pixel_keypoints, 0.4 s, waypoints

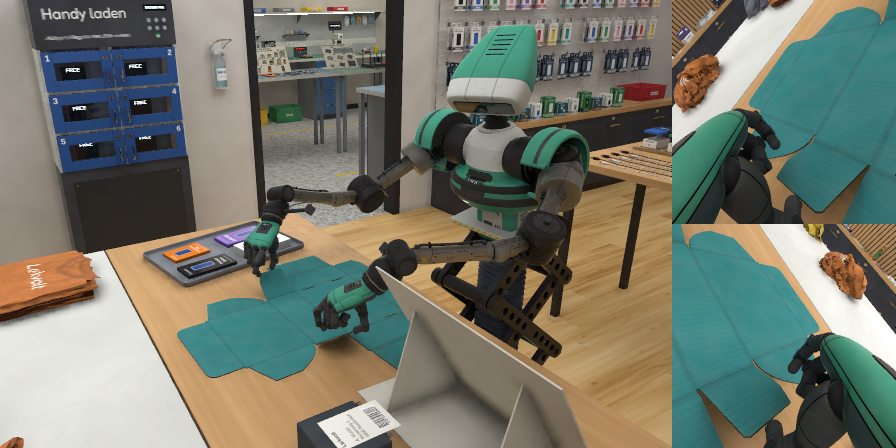R -189 131 1511, -4 97 25, -40 21 -89, 36, tips 15 12 111, 15 81 112, 6 44 74, -10 40 66, -22 39 60. L 8 234 1229, -11 93 35, 99 10 5, 36, tips 14 -12 111, 15 -82 113, 6 -44 74, -10 -40 66, -22 -39 59. Base. Camera 706, -2 -94 -35

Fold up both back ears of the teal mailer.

R432501484436562482427570487t509503499i500500501m500500500r500500500l501499500 L503568507508643506486640506t510498500i500500500m500500501r500500500l501500500 B500500500
